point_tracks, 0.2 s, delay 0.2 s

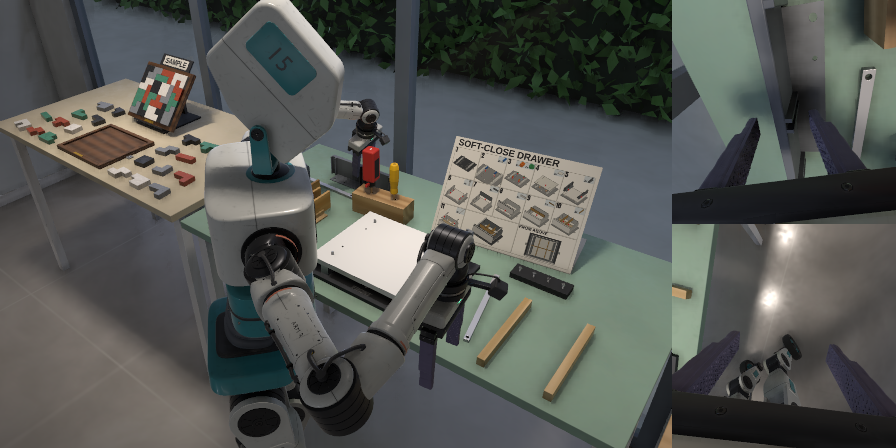R 192 249 1078, 4 83 56, -52 49 -69, 110. L 92 -198 2042, -4 60 80, -63 60 -48, 63. Base. Camera 1027, -4 -83 -56
0: (443.6, 309.5, 1.011)
1: (452.7, 335.8, 1.123)
2: (424.3, 382.0, 1.033)
10: (363.9, 141.7, 1.946)
11: (354.0, 172.9, 2.022)
12: (368.5, 159.7, 2.062)
base: (0.000, 0.000, 0.000)

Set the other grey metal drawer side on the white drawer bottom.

0: (443.6, 309.5, 1.010)
1: (452.7, 335.8, 1.123)
2: (424.3, 382.0, 1.032)
10: (363.9, 146.9, 1.957)
11: (354.2, 177.7, 2.032)
12: (368.6, 164.5, 2.072)
